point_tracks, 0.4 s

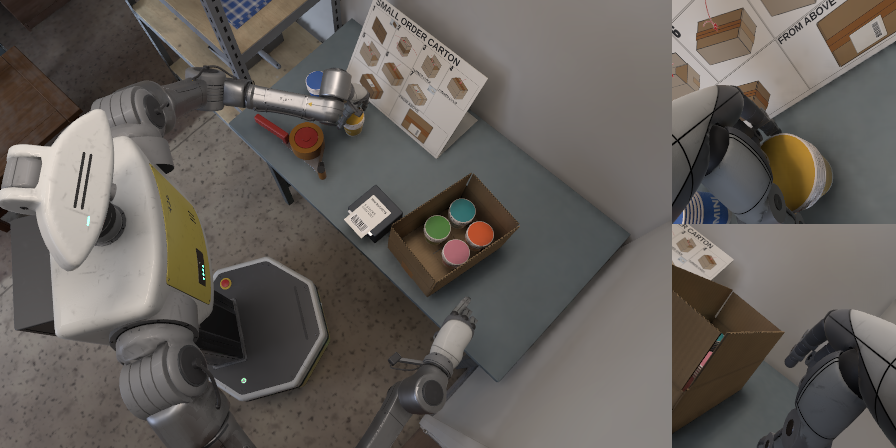R 288 221 1145, 36 -15 92, 45 -84 -31, 52, tips 11 4 134, 16 98 136, 7 47 80, -11 43 71. L 54 -331 1481, -13 46 88, -63 64 -43, 65, tips 10 4 134, 16 -107 136, 7 -47 80, -11 -44 71. Base. Camera 1374, -7 -32 -95
0: (448.2, 333.5, 1.035)
1: (447.4, 327.1, 1.156)
2: (463.4, 303.6, 1.134)
3: (0.011, 0.004, 0.134)
4: (0.016, 0.098, 0.136)
5: (0.007, 0.047, 0.080)
6: (-0.011, 0.043, 0.071)
10: (359.1, 88.5, 1.375)
11: (343.7, 123.5, 1.463)
12: (360.7, 108.5, 1.499)
13: (0.010, 0.004, 0.134)
14: (0.016, -0.107, 0.136)
15: (0.007, -0.047, 0.080)
16: (-0.011, -0.044, 0.071)
base: (0.000, 0.000, 0.000)

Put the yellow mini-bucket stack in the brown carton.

0: (448.2, 333.5, 1.035)
1: (447.4, 327.0, 1.156)
2: (463.4, 303.6, 1.134)
5: (0.007, 0.047, 0.079)
6: (-0.011, 0.044, 0.071)
10: (359.0, 88.6, 1.376)
11: (345.7, 121.9, 1.467)
12: (358.8, 110.3, 1.495)
13: (0.012, -0.011, 0.134)
14: (0.016, -0.094, 0.135)
16: (-0.011, -0.043, 0.071)
